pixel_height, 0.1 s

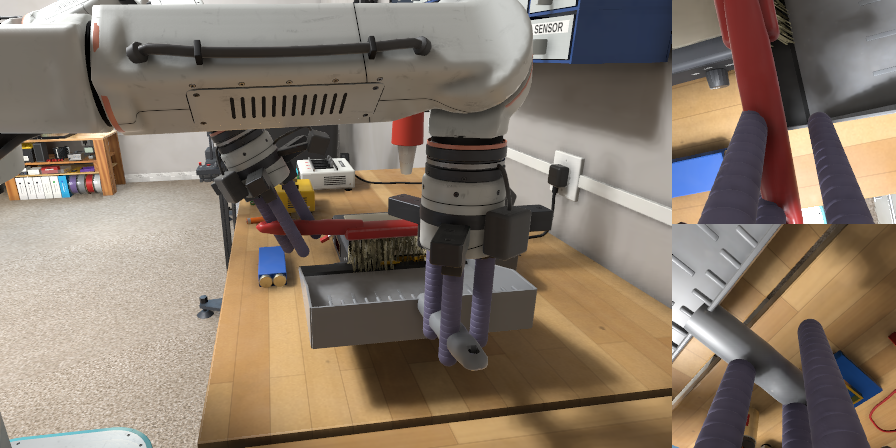R 106 251 373, 0 100 -3, 99 0 14, 34. L -52 243 599, 43 90 6, 12 1 -99, 34. Camera 357, 0 34 94, 100 1 0

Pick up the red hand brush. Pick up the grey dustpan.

R452337106500500500491 L301248114499503500490
